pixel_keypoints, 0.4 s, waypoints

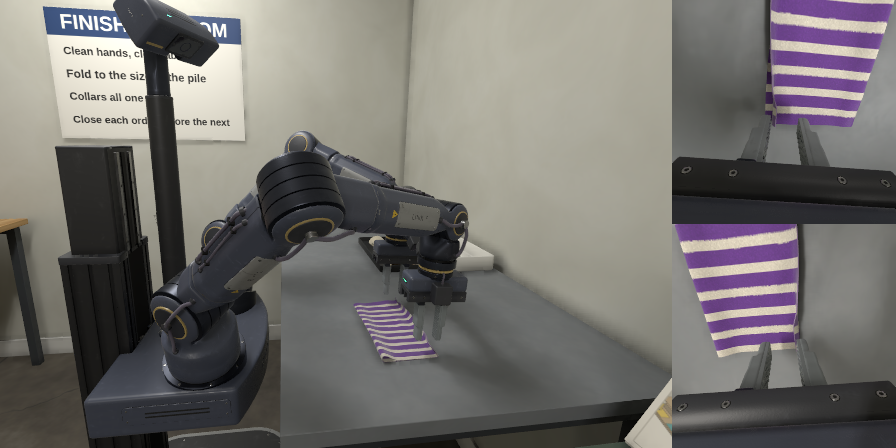R 176 209 690, -7 97 22, 99 3 16, 28. L 144 162 897, -6 97 22, -99 -3 -16, 29. Base. Camera 401, 1 -97 -22

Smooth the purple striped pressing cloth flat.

R593567498574656498597656498 L557521496545591497561591495 B500500500
